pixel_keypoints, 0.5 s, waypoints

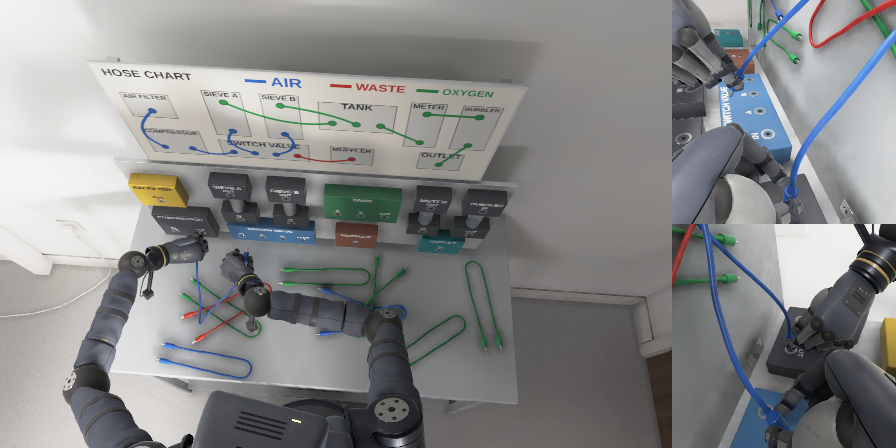R -257 97 1396, 18 -43 88, -97 -21 10, 2, tips 15 35 124, 16 58 126, 6 45 63, -10 43 56, -22 42 51. L -400 53 1452, 9 -39 91, -99 -10 5, 0, tips 16 -37 124, 16 -59 125, 7 -45 63, -10 -43 56, -22 -42 51. Base. Camera 1442, -1 -42 -91

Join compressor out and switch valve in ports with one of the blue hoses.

R393584500411551500406549500t500515495i503484494m500499501r500500500l501500500 L348550505361521504365522504t502473487i506528486m500500500r500500500l501501501
